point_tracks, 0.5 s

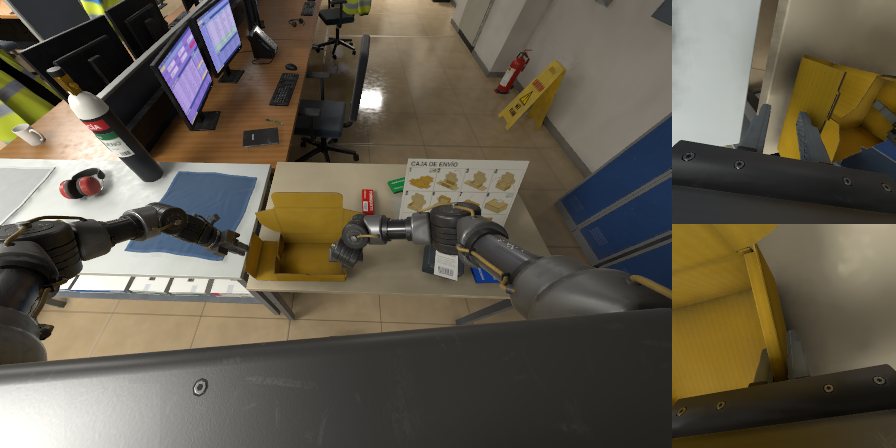R 33 126 860, 0 22 98, 100 1 -1, 9. L -329 100 829, 52 42 75, 86 -28 -44, 32. Base. Head -4 57. Camera 813, 0 -54 -84
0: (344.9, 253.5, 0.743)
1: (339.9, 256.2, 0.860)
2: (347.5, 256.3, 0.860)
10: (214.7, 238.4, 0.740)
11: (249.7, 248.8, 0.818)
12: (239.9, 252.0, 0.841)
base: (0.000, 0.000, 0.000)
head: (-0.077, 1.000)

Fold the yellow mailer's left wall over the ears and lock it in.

0: (344.5, 255.1, 0.748)
1: (340.7, 256.5, 0.866)
2: (345.9, 256.6, 0.866)
10: (227.3, 247.0, 0.730)
11: (268.2, 245.0, 0.788)
12: (255.4, 253.0, 0.842)
